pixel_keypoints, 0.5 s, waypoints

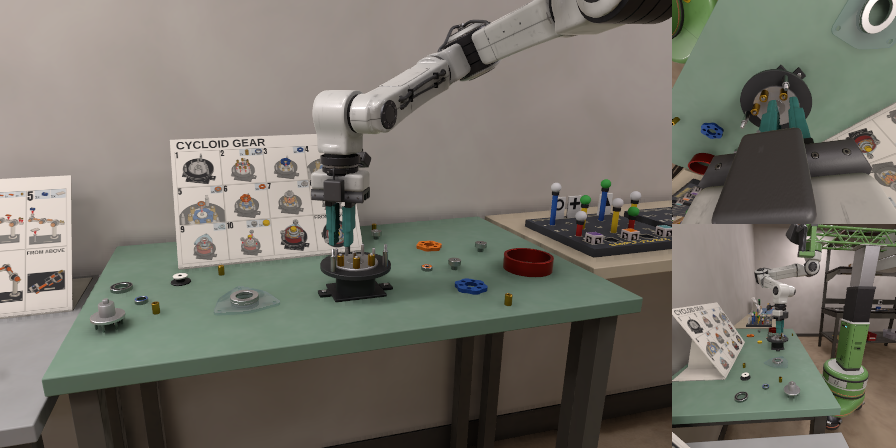R 10 25 908, 1 96 28, -95 -8 32, 17. Base. Camera 389, -1 -96 -28

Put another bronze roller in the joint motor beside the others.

R514394541525492523502486541 B500500500
